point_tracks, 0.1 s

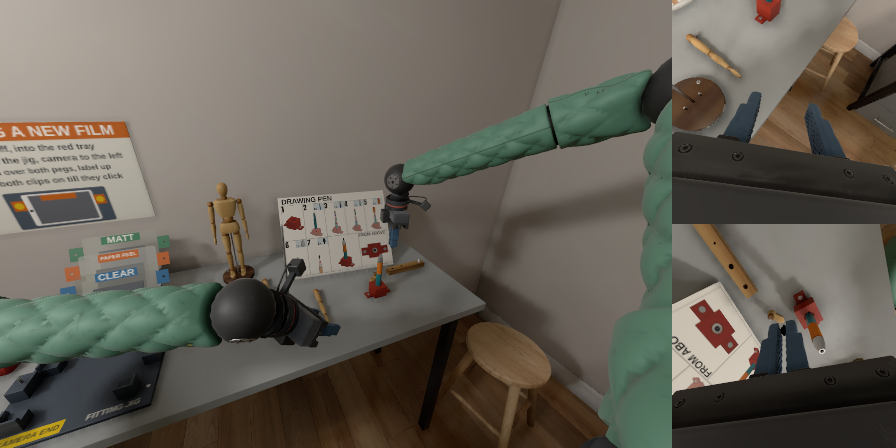R 185 59 800, 0 91 42, 7 42 -91, 7. L -26 203 515, 50 38 77, 73 29 -62, 51. Camera 555, 0 -91 -41
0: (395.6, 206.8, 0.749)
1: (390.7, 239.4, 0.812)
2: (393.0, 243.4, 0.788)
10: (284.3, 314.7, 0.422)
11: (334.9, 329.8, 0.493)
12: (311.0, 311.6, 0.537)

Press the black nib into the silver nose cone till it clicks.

0: (387.7, 206.4, 0.717)
1: (383.4, 241.0, 0.776)
2: (385.5, 244.2, 0.757)
10: (284.2, 314.7, 0.422)
11: (334.8, 329.8, 0.492)
12: (311.0, 311.6, 0.537)
